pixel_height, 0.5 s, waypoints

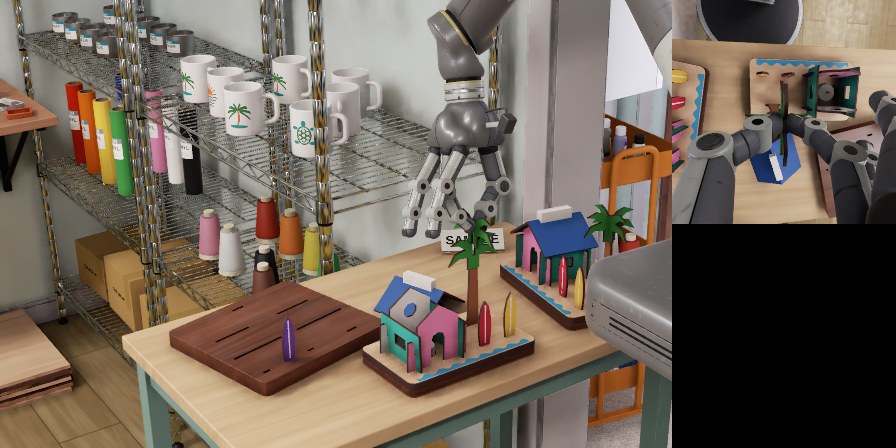R 182 637 1555, 4 95 -32, -86 -13 -49, 0, tips 0 -11 175, 30 94 176, 0 9 177, -30 95 176. Camera 837, -1 38 93, 100 4 0

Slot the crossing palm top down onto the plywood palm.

R472223192501500499500t500523487i500500500m500465478r500500500
